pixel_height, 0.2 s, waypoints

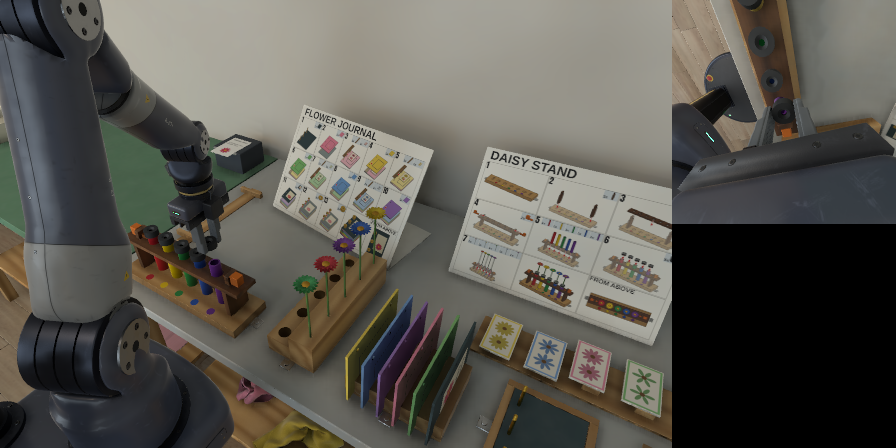R -269 556 690, -1 100 0, 48 0 88, 30. Base. Camera 727, -1 60 80, 100 2 0

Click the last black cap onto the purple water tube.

R210249164499499499491
